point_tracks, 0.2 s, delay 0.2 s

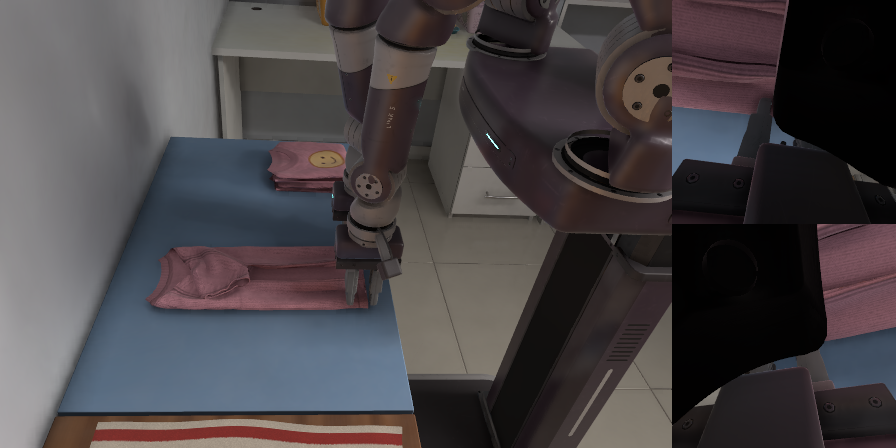R 34 40 926, -8 79 61, -100 -3 -9, 24. L 41 111 830, -7 79 60, 100 2 9, 26. Base. Camera 1391, 7 -79 -60
0: (362.1, 189.2, 0.853)
1: (366.8, 245.8, 0.928)
2: (342.0, 245.2, 0.923)
10: (368.7, 233.8, 0.758)
11: (375.0, 293.1, 0.832)
12: (346.2, 292.9, 0.828)
base: (0.000, 0.000, 0.000)

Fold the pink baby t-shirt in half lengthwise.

0: (361.6, 191.1, 0.855)
1: (366.4, 247.5, 0.929)
2: (341.6, 246.8, 0.925)
10: (368.6, 235.1, 0.759)
11: (374.9, 294.2, 0.834)
12: (346.2, 294.0, 0.830)
